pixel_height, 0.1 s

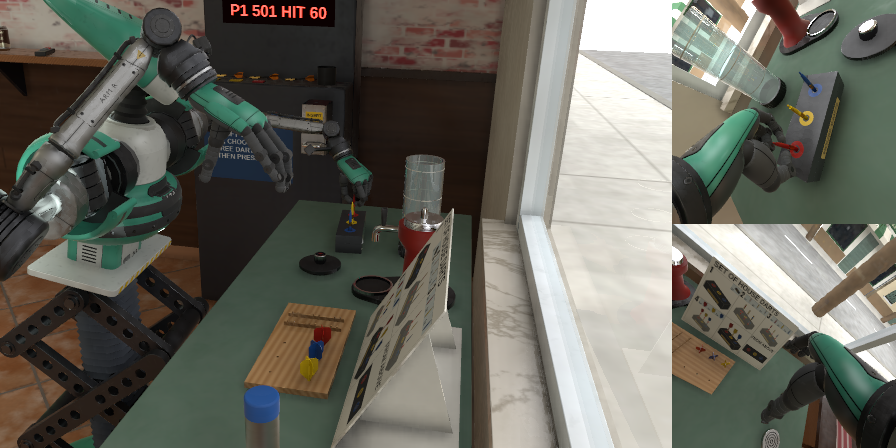R -125 263 858, 0 100 0, 99 0 -16, 96, tips 15 -12 123, 21 106 124, 4 106 125, -13 107 122, -28 104 102. L 67 591 1681, 6 100 8, -68 -2 74, 5, tips 18 -32 107, 19 -61 108, 7 -43 69, -10 -41 60, -22 -40 55. Base. Camera 669, 1 36 93, 100 -2 0

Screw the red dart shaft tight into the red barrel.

R244176406t500500500 L353204079500455498501t500500500i498500500m500500505r500499503l501500504 B500500500
